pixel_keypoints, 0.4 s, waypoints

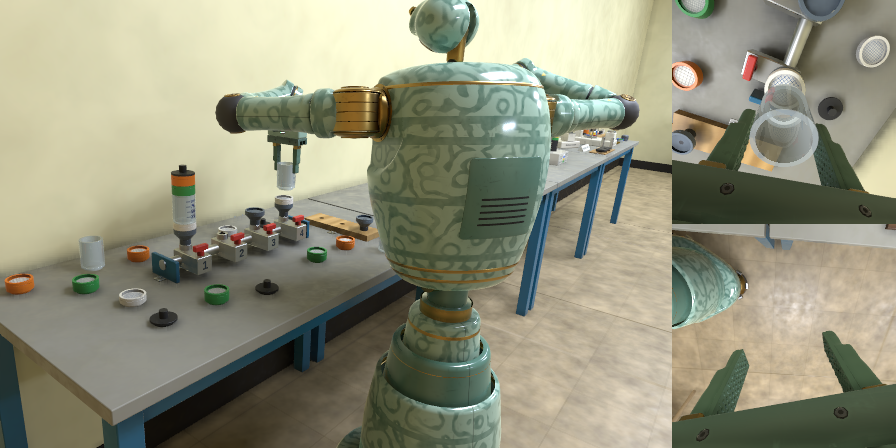R 536 -243 1603, -5 95 30, 35 -26 90, 73. L -148 -168 1564, -5 95 30, -87 -19 46, 55. Base. Camera 542, 5 -95 -30

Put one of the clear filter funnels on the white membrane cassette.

R679321500 L450357499441415498458420501 B500500500
